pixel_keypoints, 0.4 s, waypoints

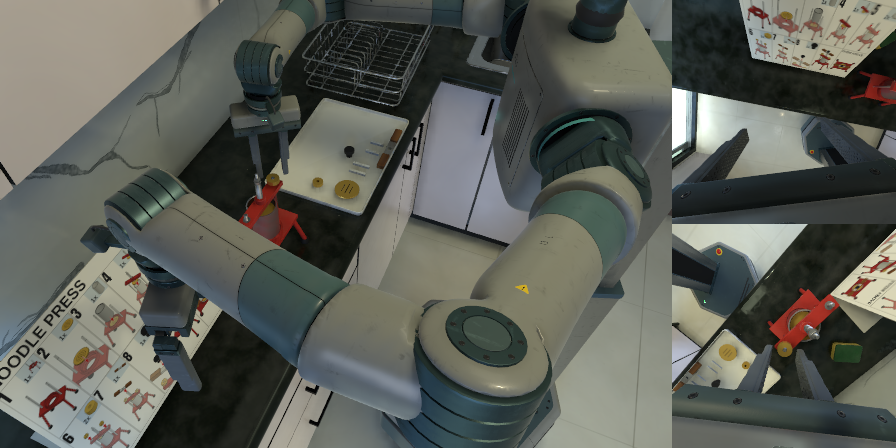R -135 -117 1126, 0 63 77, -98 17 -14, 42. L -185 153 731, 0 64 77, 6 -77 63, 128. Camera 1891, 0 -64 -77

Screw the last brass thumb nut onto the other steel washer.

R436325500453383507429403493 L347593500
